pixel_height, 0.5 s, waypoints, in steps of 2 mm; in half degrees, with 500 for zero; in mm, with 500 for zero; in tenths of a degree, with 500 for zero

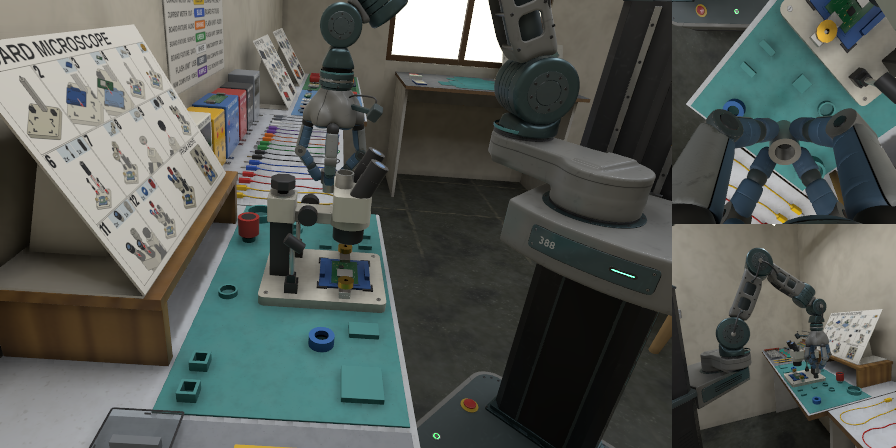R 9 297 837, -1 100 0, -100 -1 1, 24, tips 0 -20 157, 21 0 157, 0 23 158, -22 0 157. Base. Camera 1215, 3 43 90, 100 -7 0

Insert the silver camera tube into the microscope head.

R346123525500500500486t500510495i485500493m500484492r515500493 B500500500
